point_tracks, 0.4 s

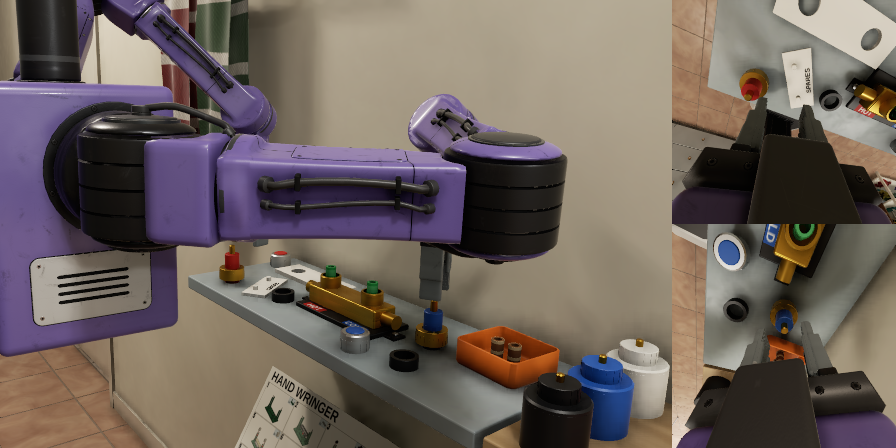R 134 84 873, -3 98 21, 35 -18 92, 42. L -149 21 1112, -2 98 20, 78 14 -61, 42. Base. Camera 347, 3 -98 -21
0: (439.5, 197.4, 0.848)
1: (428.9, 290.9, 0.845)
2: (438.6, 278.4, 0.902)
10: (248.4, 166.2, 1.088)
11: (261.6, 238.2, 1.093)
12: (236.5, 232.7, 1.131)
base: (0.000, 0.000, 0.000)

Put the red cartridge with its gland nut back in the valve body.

0: (439.6, 197.6, 0.848)
1: (428.9, 291.1, 0.844)
2: (438.8, 278.6, 0.902)
10: (231.2, 165.6, 1.118)
11: (245.1, 235.4, 1.127)
12: (218.5, 230.4, 1.159)
